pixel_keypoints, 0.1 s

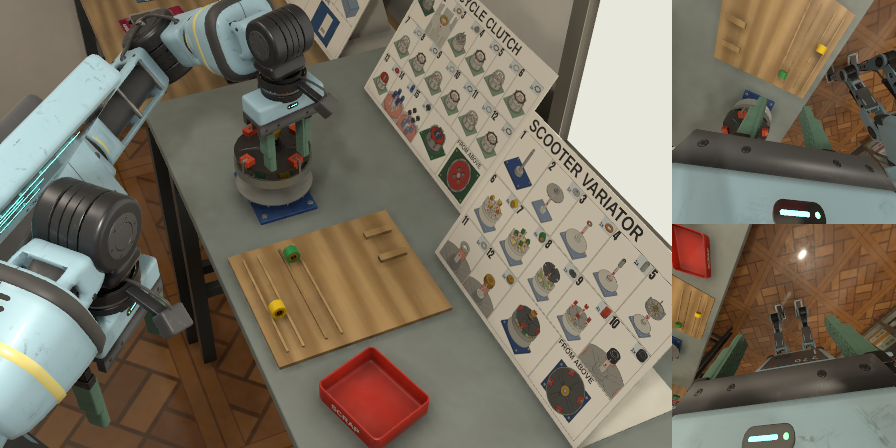R -214 148 908, 0 71 70, -34 66 -67, 110. L -75 -105 1334, 0 71 70, -81 42 -42, 48. Base. Camera 1946, 0 -71 -70

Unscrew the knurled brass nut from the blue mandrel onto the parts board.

R272599500 L444293507429402508467377506 B500500500
